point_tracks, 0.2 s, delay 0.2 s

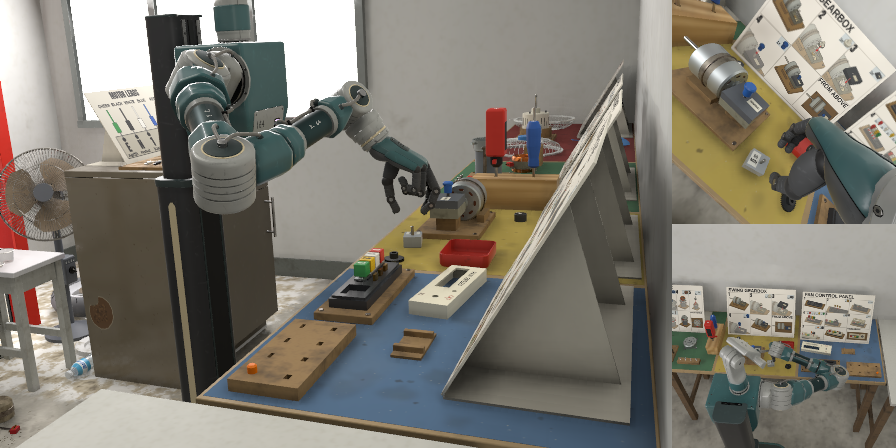R 139 -33 1335, 6 97 25, 98 -2 -18, 38, tips 15 21 124, 24 75 125, 6 75 125, -10 40 66, -22 39 60. Camera 383, -6 -97 -24
0: (406.3, 142.1, 1.305)
1: (393.3, 205.6, 1.340)
2: (424.1, 205.0, 1.329)
3: (0.015, 0.021, 0.124)
4: (0.024, 0.075, 0.125)
5: (0.006, 0.075, 0.125)
6: (-0.010, 0.040, 0.066)
7: (-0.022, 0.039, 0.060)

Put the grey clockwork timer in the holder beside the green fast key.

0: (408.6, 151.9, 1.323)
1: (393.8, 214.4, 1.359)
2: (428.2, 213.7, 1.348)
3: (0.015, 0.017, 0.124)
4: (0.024, 0.077, 0.125)
5: (0.006, 0.077, 0.126)
6: (-0.010, 0.040, 0.067)
7: (-0.021, 0.039, 0.060)
